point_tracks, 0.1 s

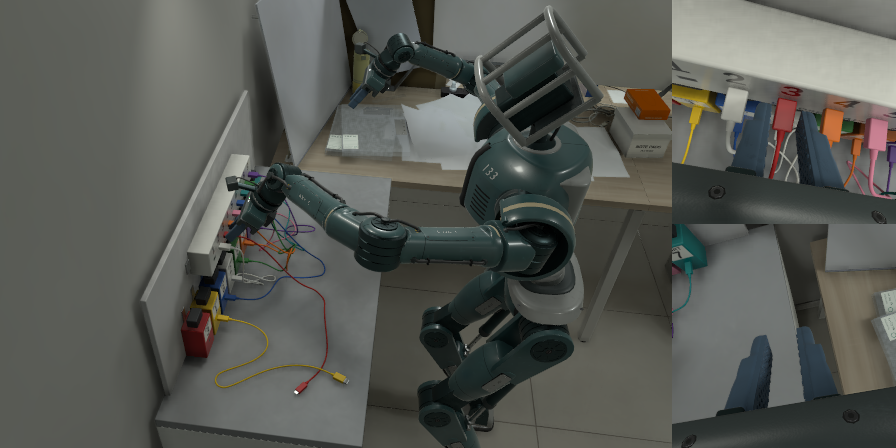R 52 -352 1812, -58 56 59, 13 -65 75, 22. L -238 17 1463, -62 54 57, 13 -64 76, 22. Base. Camera 1175, 2 -76 -65
0: (379.1, 70.6, 1.742)
1: (352.2, 103.8, 1.797)
2: (353.8, 96.4, 1.828)
10: (260.8, 201.0, 1.395)
11: (234.4, 224.5, 1.479)
12: (229.9, 236.3, 1.448)
base: (0.000, 0.000, 0.000)

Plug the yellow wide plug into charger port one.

0: (379.2, 70.6, 1.742)
1: (352.3, 103.8, 1.797)
2: (353.9, 96.4, 1.828)
10: (270.1, 195.6, 1.375)
11: (243.4, 218.8, 1.461)
12: (238.2, 231.4, 1.428)
